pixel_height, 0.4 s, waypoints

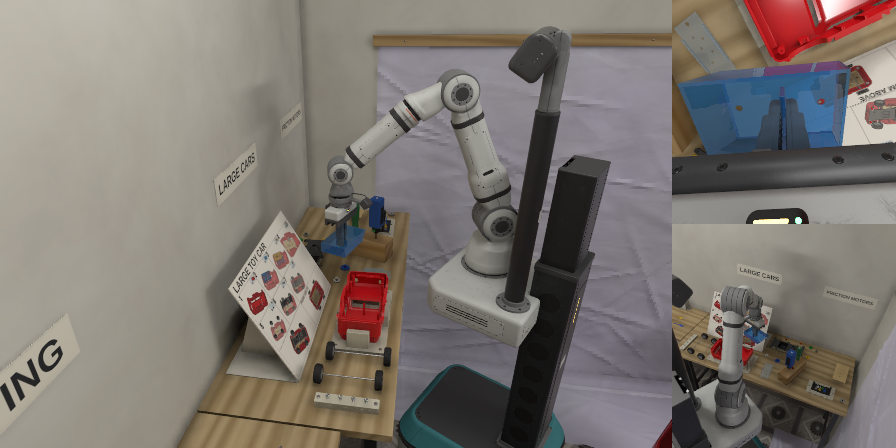R 3 675 1226, 0 100 0, -50 0 -87, 4. Camera 867, -1 45 89, 100 2 0

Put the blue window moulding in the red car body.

R358284133500462500497
